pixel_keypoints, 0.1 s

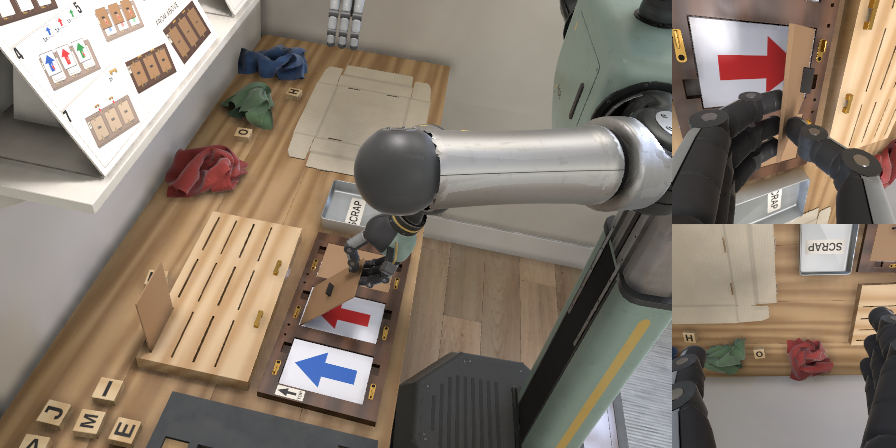R 24 -410 1255, -7 73 68, -15 67 -73, 126, tips 0 -75 145, 23 74 147, 0 74 147, -23 74 147. L 45 83 1140, -47 58 66, -85 -49 -17, 0, tips 0 9 144, 23 -7 146, 0 -8 147, -23 -8 147. Base. Camera 963, 8 -73 -68

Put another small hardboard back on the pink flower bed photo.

R516126500515179500505225500 L562528514524577513535587514t500501500i500500500m500499500r500499500 B500500500
